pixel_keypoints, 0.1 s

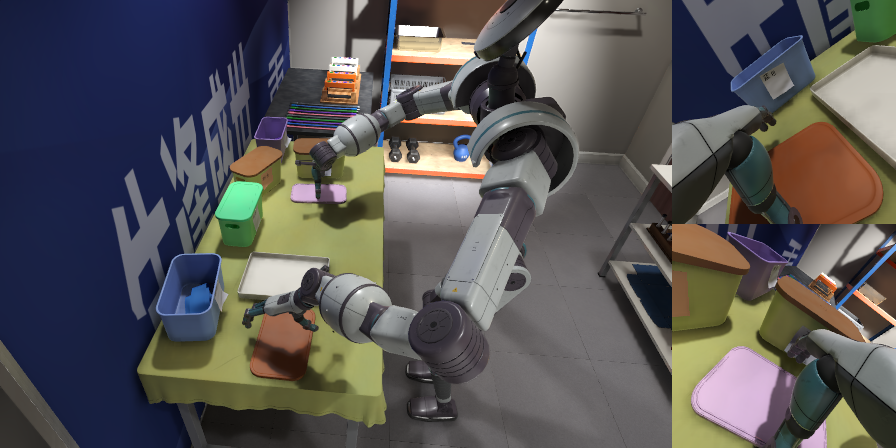R -75 -170 1925, -3 76 65, 1 -65 76, 119, tips 21 -24 145, 30 141 147, 6 141 148. L -163 311 1331, -5 78 63, 99 10 -5, 119, tips 22 40 133, 30 -156 134, 6 -156 135. Base. Camera 1125, 2 -78 -63

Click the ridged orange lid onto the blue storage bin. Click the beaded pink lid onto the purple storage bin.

R482406500t500500500i500500500m500500500 L446622493470665493425657493t500500500i500500500m500500500 B500500500
